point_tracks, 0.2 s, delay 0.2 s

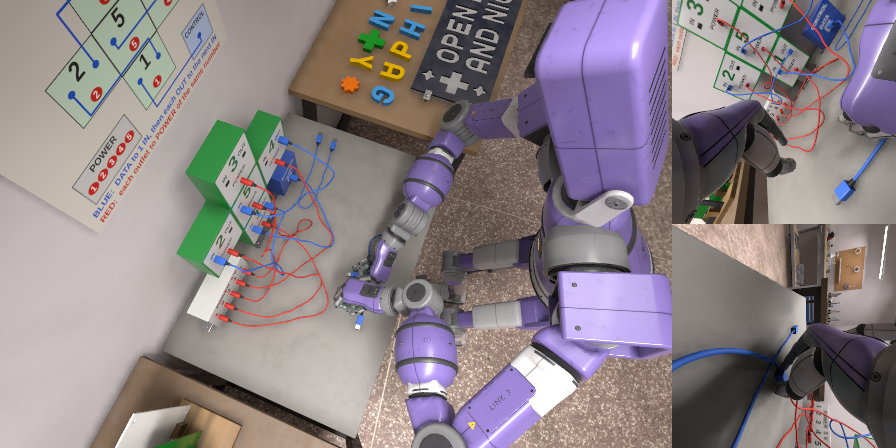R 60 139 1105, -72 28 63, 3 93 -37, 11, tips 13 28 125, 15 65 126, 7 43 74, -10 40 66. L 23 200 982, -38 57 73, 83 55 1, 13, tips 15 -27 125, 15 -66 125, 6 -43 74, -10 -40 66. Base. Camera 1094, -1 -36 -93
0: (392.3, 264.3, 1.029)
1: (356.5, 268.2, 1.111)
2: (357.0, 279.1, 1.100)
3: (0.013, 0.028, 0.125)
4: (0.015, 0.065, 0.126)
5: (0.007, 0.043, 0.074)
6: (-0.010, 0.040, 0.066)
10: (366.2, 282.5, 0.895)
11: (350.1, 308.9, 0.982)
12: (338.8, 301.5, 0.982)
13: (0.015, -0.027, 0.125)
14: (0.015, -0.066, 0.125)
15: (0.006, -0.043, 0.074)
16: (-0.010, -0.040, 0.066)
base: (0.000, 0.000, 0.000)

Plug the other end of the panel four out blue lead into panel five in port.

0: (392.0, 264.2, 1.031)
1: (356.4, 270.0, 1.111)
2: (356.8, 277.1, 1.104)
3: (0.015, 0.038, 0.125)
4: (0.016, 0.057, 0.126)
10: (366.0, 282.5, 0.895)
11: (350.0, 308.9, 0.982)
12: (338.6, 301.4, 0.982)
13: (0.015, -0.026, 0.125)
15: (0.006, -0.044, 0.074)
